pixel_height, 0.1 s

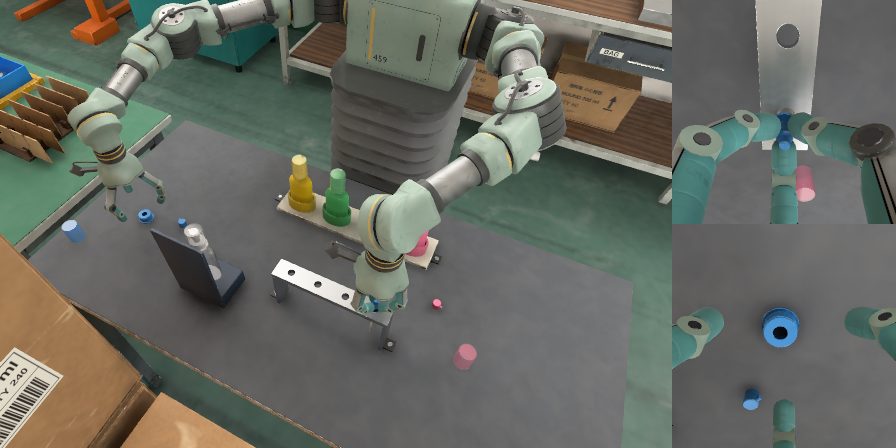R -474 796 694, 0 100 0, 37 0 93, 90, tips 0 -53 147, 46 26 147, -46 27 147. L 82 710 376, -1 100 0, -8 0 100, 8, tips 0 12 146, 10 -6 146, -11 -6 146. Base. Camera 861, 1 79 62, 100 -1 0

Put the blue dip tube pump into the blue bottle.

R136200065500500500501t500500500i500500500m500500500 L377289199500500500492t500497499i494504497m505503498 B500500500
